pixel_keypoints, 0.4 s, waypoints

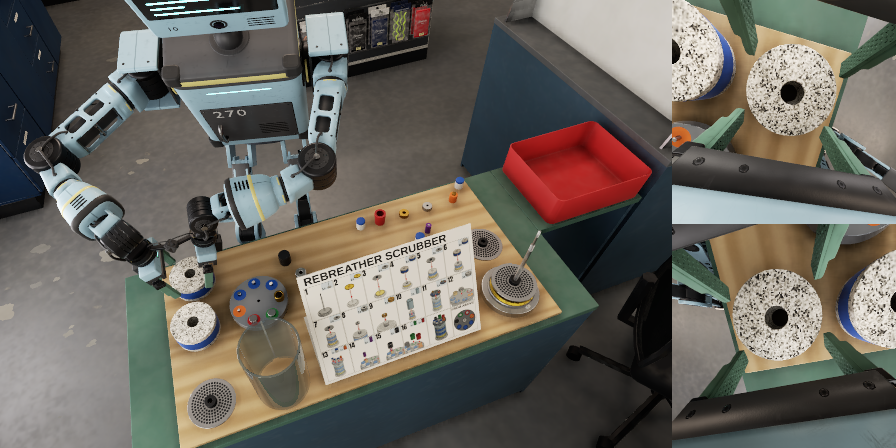R -448 146 1205, 28 53 80, 34 72 -60, 106. L -363 120 1221, -18 68 71, -34 -72 60, 106. Base. Camera 1084, -5 -62 -78

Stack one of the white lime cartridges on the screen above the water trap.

R315559526338562523344616524 L372532525369548523376600524 B500500500
